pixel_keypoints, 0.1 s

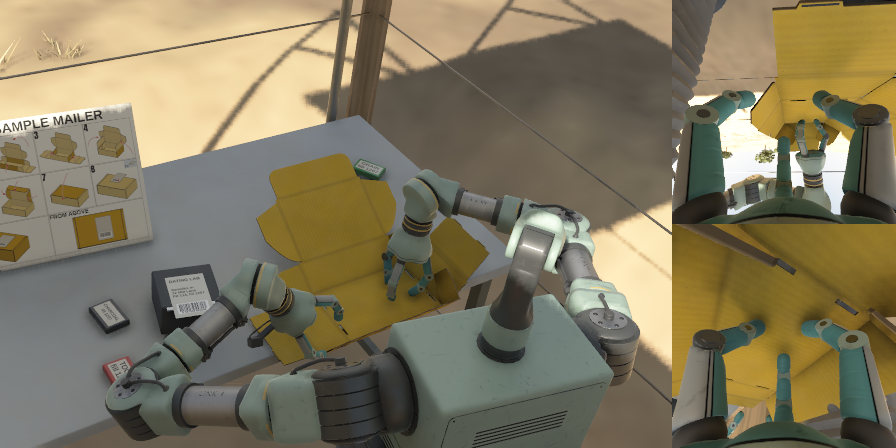R 134 137 1911, -20 84 50, 55 52 -66, 47, tips 0 -33 147, 26 16 146, -27 15 147. L -32 208 1727, 45 44 78, -81 -18 56, 73, tips 0 45 147, 38 -22 147, -39 -23 147. Base. Camera 1291, 12 -78 -62

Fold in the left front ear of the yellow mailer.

R574531505549585507572617501t500491502i514505503m500500499 L458633514468655515509671514t500500500i500500500m500500500
